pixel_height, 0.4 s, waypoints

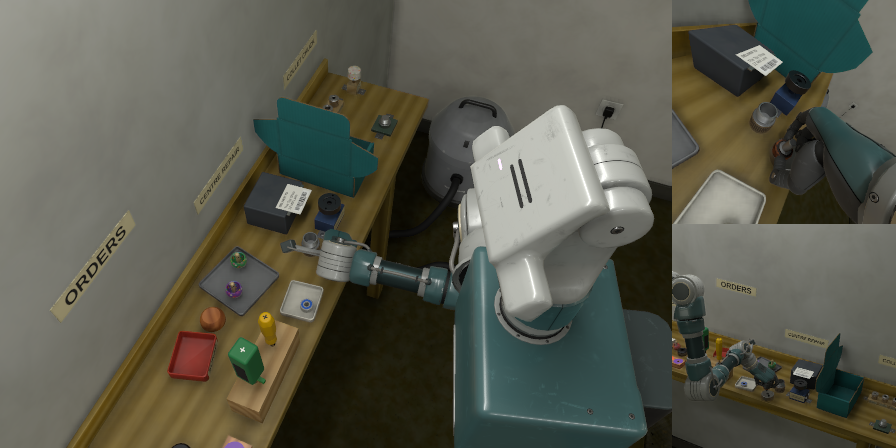R -25 1149 738, -16 99 7, 21 -3 98, 14, tips 19 26 108, 18 66 108, 6 45 63, -10 43 56, -22 41 51. Base. Camera 1185, 0 81 59, 100 0 0

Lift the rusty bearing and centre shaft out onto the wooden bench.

R326263025500500500486t500525486i505476484m500500501r500500500l501499500
